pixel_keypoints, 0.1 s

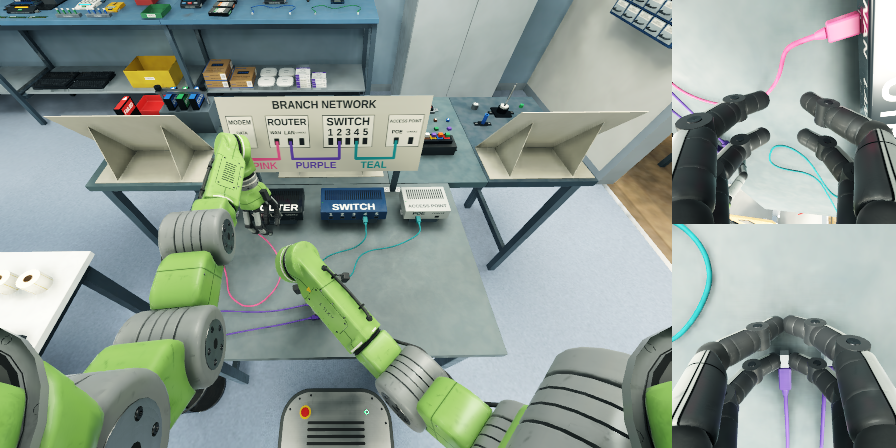R -30 217 786, 20 54 81, 17 80 -58, 0, tips 18 -6 146, 18 6 146, -18 10 146, -18 -10 146. L -208 7 841, 20 76 62, 34 -65 68, 25, tips 18 21 147, 18 -20 146, -18 -20 147, -18 21 147. Base. Head 0 54. Camera 782, 0 -59 -81

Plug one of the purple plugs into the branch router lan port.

R478590504489608503490618503t500502499i500496498m500496499r500504499 L417454501436494504427511497t500500500i500500500m500500500r500500501
